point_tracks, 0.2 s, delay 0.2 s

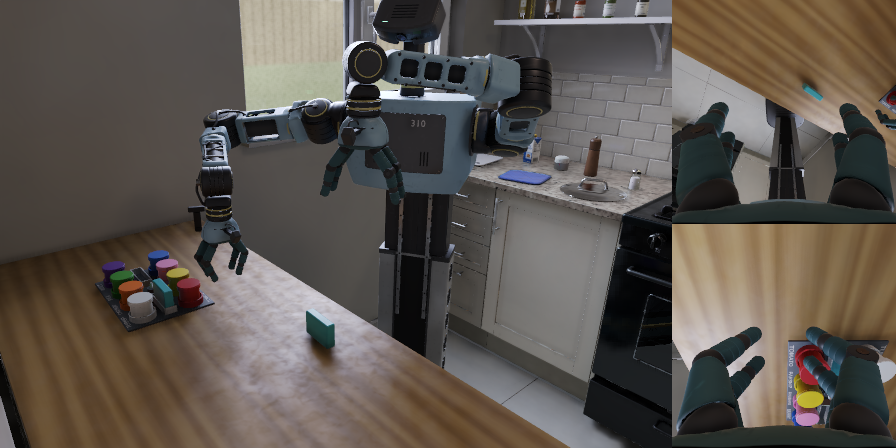R -270 111 1235, -1 94 35, -79 21 -58, 45, tips 19 -31 131, 19 31 131, -19 31 131, -19 -31 131. L 48 -61 928, 1 94 35, -93 -12 34, 112, tips 19 66 131, 19 -66 131, -19 -66 131, -19 66 131. Base. Camera 648, 0 -94 -35
0: (218.8, 222.3, 1.193)
1: (234.5, 265.7, 1.254)
2: (209.6, 272.8, 1.217)
3: (0.019, -0.031, 0.131)
4: (0.019, 0.031, 0.131)
5: (-0.019, 0.031, 0.131)
6: (-0.019, -0.031, 0.131)
10: (362.7, 122.4, 0.886)
11: (328.1, 185.7, 0.951)
12: (397.4, 193.1, 0.905)
13: (0.019, 0.066, 0.131)
14: (0.019, -0.066, 0.131)
15: (-0.019, -0.066, 0.131)
16: (-0.019, 0.066, 0.131)
base: (0.000, 0.000, 0.000)

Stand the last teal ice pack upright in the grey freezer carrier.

0: (256.8, 232.2, 1.142)
1: (272.0, 277.0, 1.202)
2: (246.9, 284.8, 1.165)
